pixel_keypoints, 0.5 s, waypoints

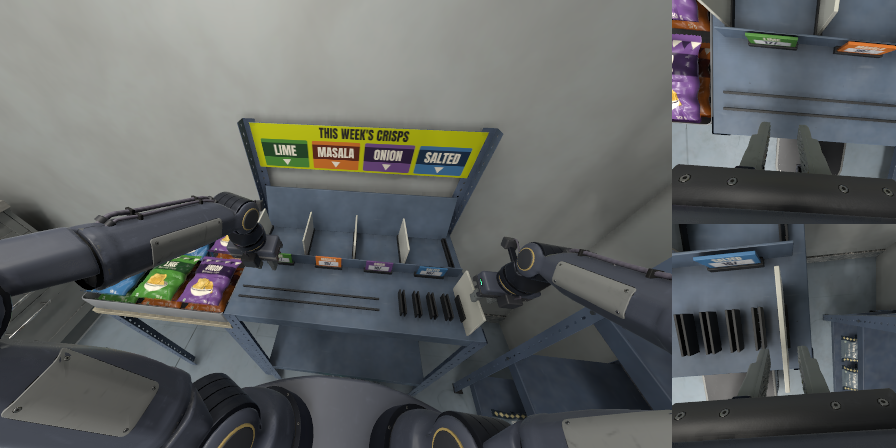R 384 193 587, 2 55 83, 99 8 -7, 30. L -186 109 603, 2 58 81, 99 8 -8, 30. Base. Camera 1543, 0 -71 -70

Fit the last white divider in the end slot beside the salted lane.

R663602558 L416525500
